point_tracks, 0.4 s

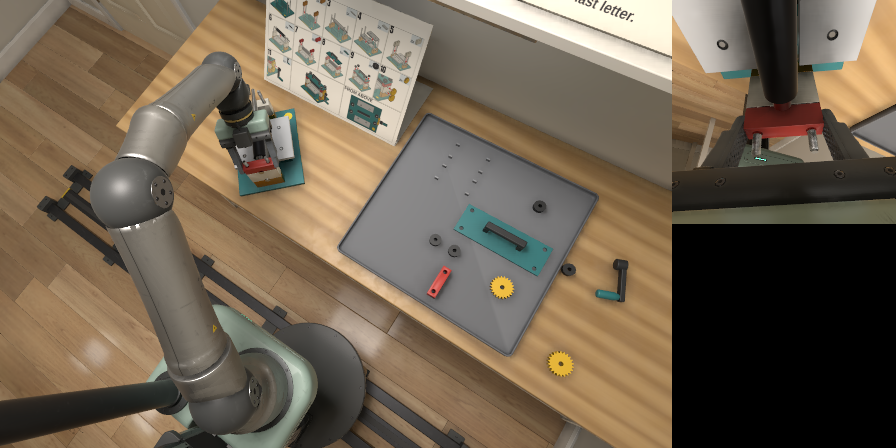R -179 -138 961, 19 70 69, 98 -19 -8, 71. Base. Camera 958, -14 -29 -95
0: (239.1, 118.3, 0.878)
1: (238.5, 167.4, 0.964)
2: (276.4, 159.6, 0.957)
base: (0.000, 0.000, 0.000)

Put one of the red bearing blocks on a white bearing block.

0: (238.9, 118.0, 0.877)
1: (235.2, 167.9, 0.964)
2: (279.4, 158.8, 0.955)
